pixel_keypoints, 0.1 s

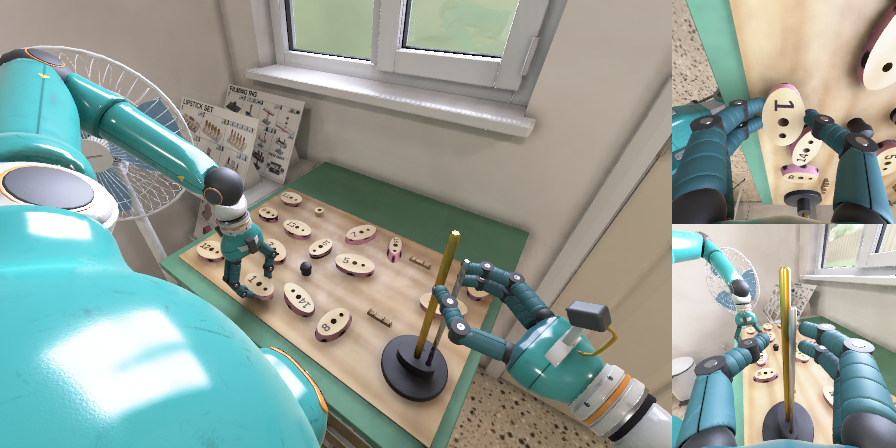R 154 79 379, -56 -49 66, 83 -38 42, 31, tips 0 -25 145, 12 24 146, -12 24 146. L -177 128 670, 12 83 55, 65 -48 58, 41, tips 0 30 145, 12 -28 147, -12 -30 147. Base. Camera 564, -1 -78 -63

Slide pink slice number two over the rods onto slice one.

R748695524619635509653577538t500485500i500514500m500514500 L413502431438562433420581444t500492498i500507499m500508499 B500500500
